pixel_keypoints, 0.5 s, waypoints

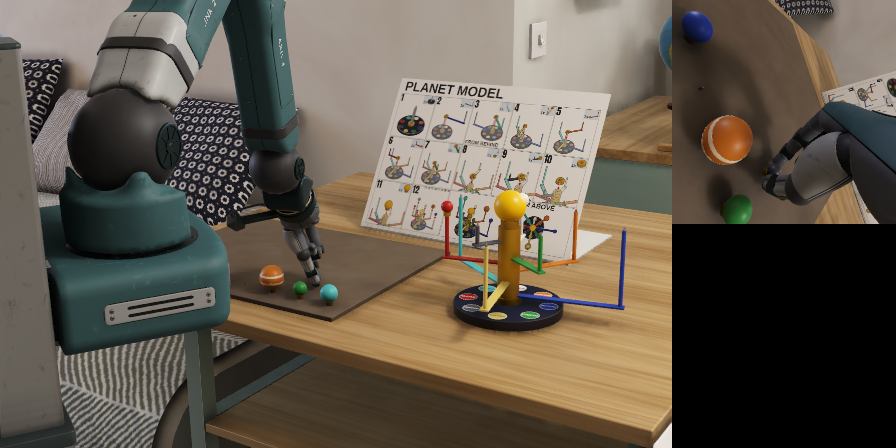R -33 79 1576, 29 91 28, 5 -31 95, 5, tips 16 31 124, 16 59 126, 6 43 74. Base. Camera 1372, -3 -96 -29

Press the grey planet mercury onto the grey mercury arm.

R455468500478575501479569498t501511497i501489496m500500497 B500500500
